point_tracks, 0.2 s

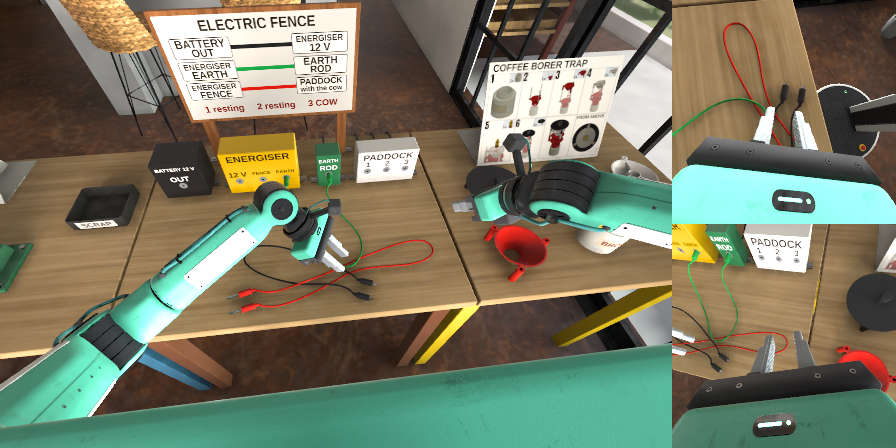R 273 -44 645, -27 2 96, 90 -36 25, 29. L 9 81 691, 59 58 56, -24 79 -56, 28. Base. Camera 691, 0 -60 -80
0: (511.3, 196.4, 0.529)
1: (455.4, 206.0, 0.638)
2: (473.6, 198.2, 0.651)
10: (305.0, 228.6, 0.624)
11: (336.6, 268.1, 0.678)
12: (341.6, 249.8, 0.705)
base: (0.000, 0.000, 0.000)

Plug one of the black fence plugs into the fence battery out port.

0: (517.2, 196.5, 0.527)
1: (460.2, 206.6, 0.636)
2: (478.2, 198.6, 0.649)
10: (319.3, 234.8, 0.644)
11: (346.8, 274.4, 0.697)
12: (351.8, 256.9, 0.725)
